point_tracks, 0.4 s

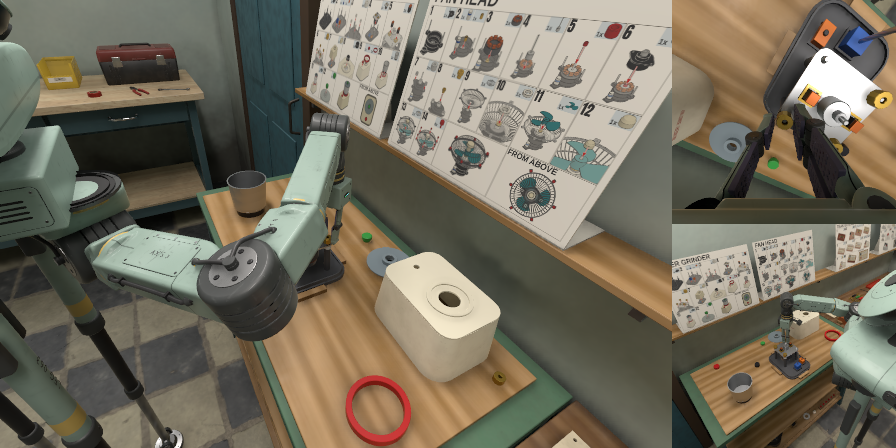R -19 23 787, -3 81 58, -86 -32 39, 24. Base. Camera 615, 3 -81 -58
0: (328.0, 188.3, 0.717)
1: (335.2, 236.0, 0.778)
2: (319.0, 229.9, 0.795)
base: (0.000, 0.000, 0.000)

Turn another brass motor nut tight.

0: (328.0, 188.1, 0.717)
1: (333.4, 235.1, 0.780)
2: (320.7, 230.3, 0.793)
